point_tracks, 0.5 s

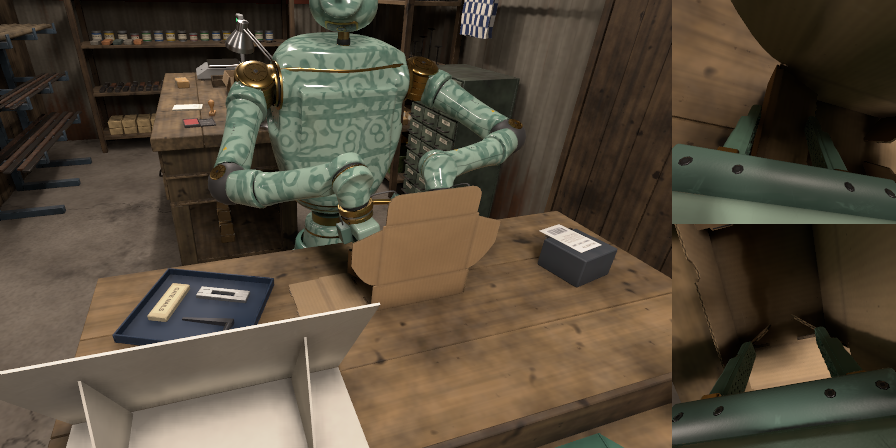R 69 85 900, 21 84 51, 33 42 -84, 71. L 248 78 950, 6 99 -11, -93 2 -36, 52. Base. Camera 583, 2 -88 -48
0: (356.7, 215.3, 0.839)
1: (358.8, 252.4, 0.938)
2: (375.8, 273.8, 0.862)
10: (439.9, 205.1, 0.964)
11: (431.0, 258.1, 0.938)
12: (457.7, 256.6, 0.963)
base: (0.000, 0.000, 0.000)

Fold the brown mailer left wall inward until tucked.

0: (356.8, 221.0, 0.846)
1: (358.5, 258.1, 0.944)
2: (375.3, 279.3, 0.867)
10: (437.2, 217.4, 0.977)
11: (435.1, 270.5, 0.964)
12: (456.0, 266.5, 0.981)
